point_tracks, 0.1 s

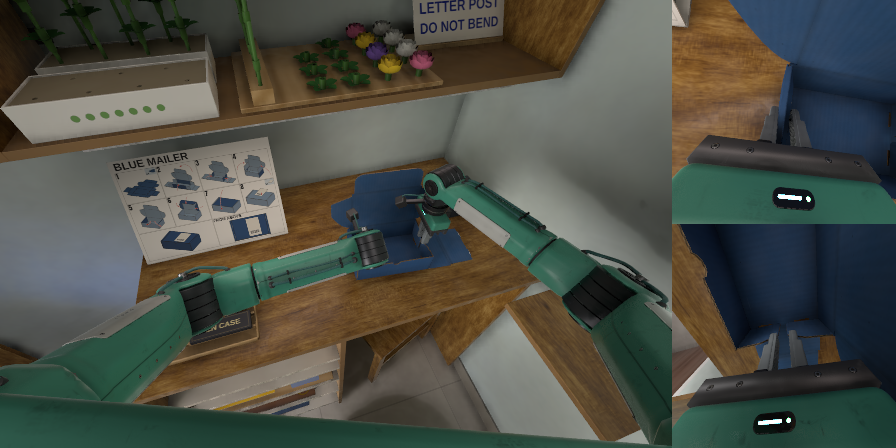R 254 36 859, 0 65 76, -19 -75 64, 16. L 53 78 861, -11 11 99, 98 -13 12, 17. Base. Camera 744, 0 -65 -76
0: (433.1, 206.8, 0.768)
1: (424.8, 240.2, 0.847)
2: (420.2, 230.7, 0.870)
10: (361.2, 248.9, 0.742)
11: (359.4, 248.9, 0.863)
12: (346.9, 250.7, 0.858)
base: (0.000, 0.000, 0.000)

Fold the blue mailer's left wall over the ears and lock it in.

0: (432.1, 209.6, 0.776)
1: (424.4, 242.9, 0.854)
2: (419.6, 233.1, 0.878)
10: (360.4, 250.8, 0.750)
11: (357.0, 251.2, 0.871)
12: (345.1, 252.6, 0.865)
base: (0.000, 0.000, -0.001)
